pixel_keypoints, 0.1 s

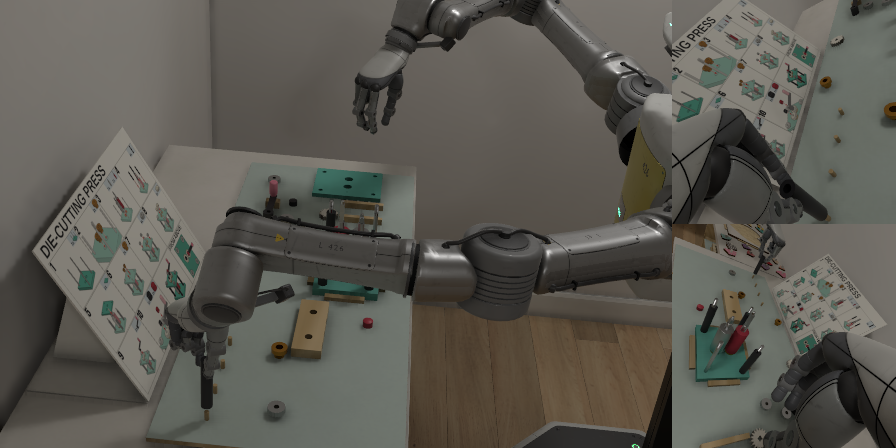R 84 -202 1759, -6 86 51, -71 33 -63, 29, tips 15 28 135, 25 73 136, 7 74 135, -11 44 71. L -191 201 1283, -5 86 51, 57 45 -69, 4, tips 16 -36 134, 17 -63 135, 7 -48 70, -11 -45 62. Base. Camera 958, 5 -86 -51

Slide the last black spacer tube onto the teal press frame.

R546261500550341501532352499t499500500m500499500r500500500 L366604501372710502365699500t500492498i501507498m500500499r500500500 B500500500
